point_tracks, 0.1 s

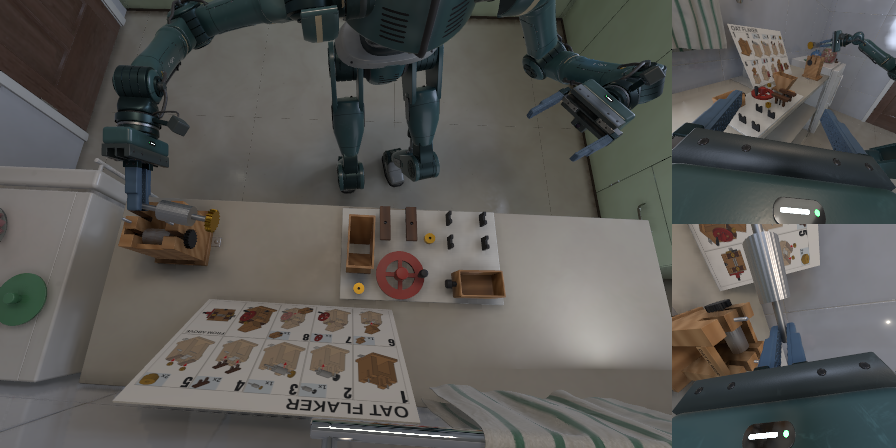R -349 -35 551, -2 100 1, -3 1 -100, 9. L 434 -181 616, -87 49 -5, -47 -81 36, 110. Base. Camera 739, -2 -28 -96
0: (137.8, 134.8, 0.549)
1: (142.5, 203.4, 0.565)
2: (131.5, 202.5, 0.536)
10: (605.2, 103.1, 0.622)
11: (531.9, 109.3, 0.639)
12: (579.6, 155.5, 0.592)
base: (0.000, 0.000, 0.000)

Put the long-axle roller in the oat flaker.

0: (118.0, 133.9, 0.567)
1: (120.8, 200.3, 0.576)
2: (112.7, 199.4, 0.556)
10: (605.3, 102.9, 0.622)
11: (532.1, 109.1, 0.639)
12: (579.8, 155.3, 0.592)
